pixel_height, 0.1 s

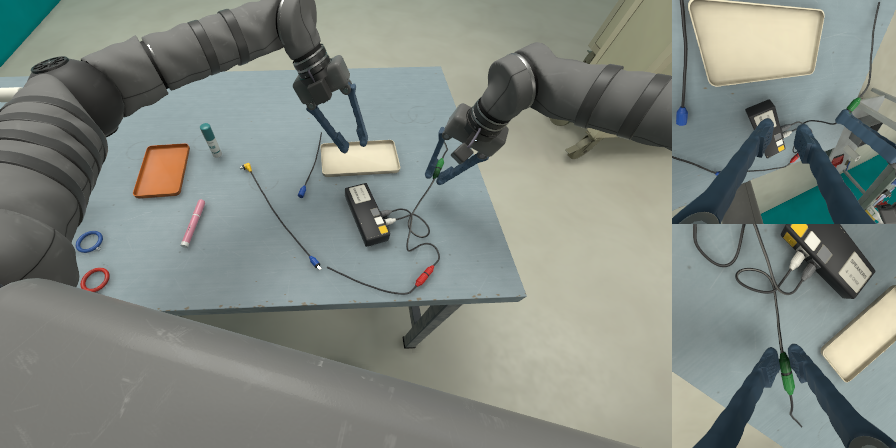R 222 524 455, -22 97 11, -88 -25 42, 12. L 36 474 503, 46 86 -24, 88 -48 -4, 28. Camera 612, 0 85 53, 100 0 0

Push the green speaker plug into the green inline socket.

R440178061492498483488 L320143129503479527500
